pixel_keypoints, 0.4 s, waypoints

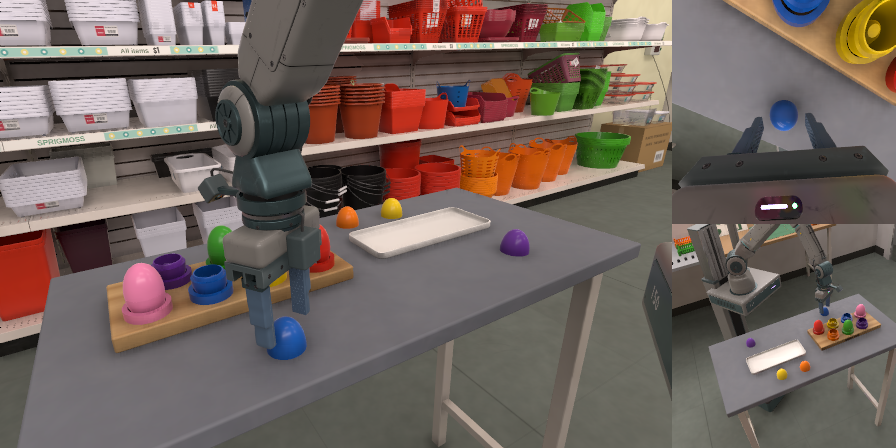R -59 108 466, 4 93 36, 46 -34 82, 60. Base. Camera 304, -4 -93 -36

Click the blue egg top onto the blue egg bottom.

R439513514427687513467630512 B500500499
